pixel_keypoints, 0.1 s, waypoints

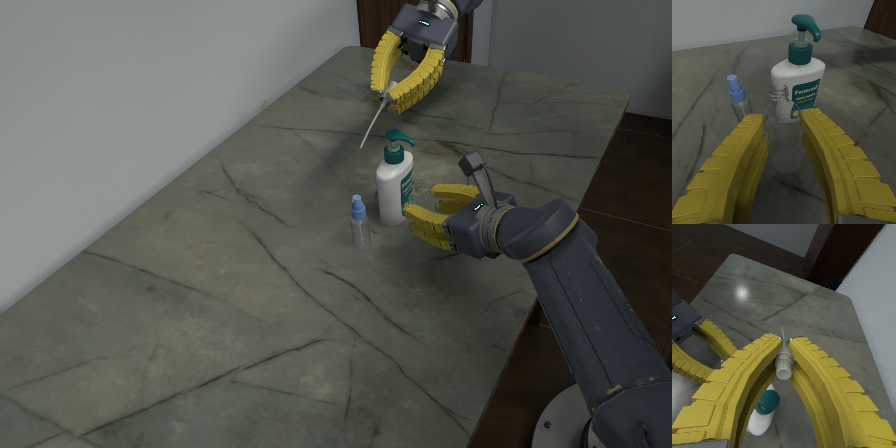R 72 -181 804, -49 85 -20, -86 -43 29, 4. L 141 -25 860, -50 -19 85, 77 -54 33, 36. Camera 1410, -12 -74 -66

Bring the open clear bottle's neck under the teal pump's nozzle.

R611236546565302532556295537 L659444521611434518601446531
